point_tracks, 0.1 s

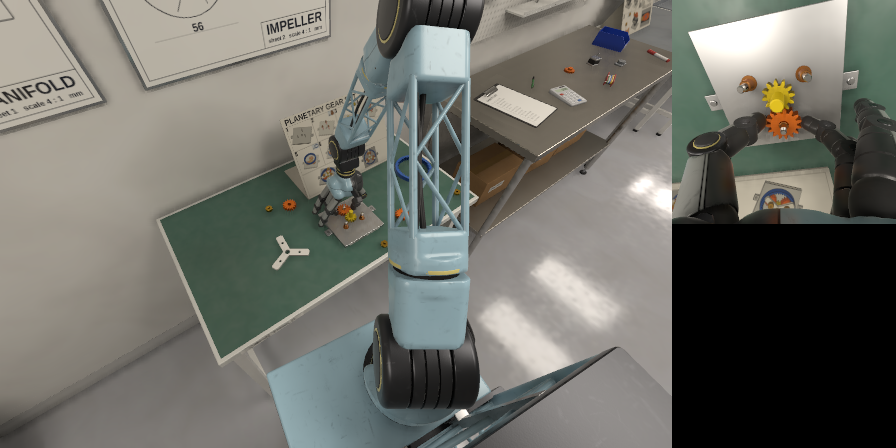R 30 -56 1090, 0 60 80, -92 30 -23, 47, tips 0 -36 176, 30 99 175, 0 34 178, -30 99 175. Camera 867, 0 -61 -79
0: (344.3, 183.6, 0.994)
1: (352.0, 204.5, 1.098)
2: (334.9, 210.0, 1.083)
3: (0.000, -0.036, 0.176)
4: (0.030, 0.099, 0.175)
5: (0.000, 0.034, 0.178)
6: (-0.030, 0.099, 0.175)

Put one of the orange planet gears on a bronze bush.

0: (344.3, 183.6, 0.994)
1: (353.2, 204.1, 1.099)
2: (333.6, 210.4, 1.082)
3: (0.000, -0.042, 0.176)
4: (0.030, 0.107, 0.170)
5: (0.000, 0.040, 0.178)
6: (-0.030, 0.107, 0.170)
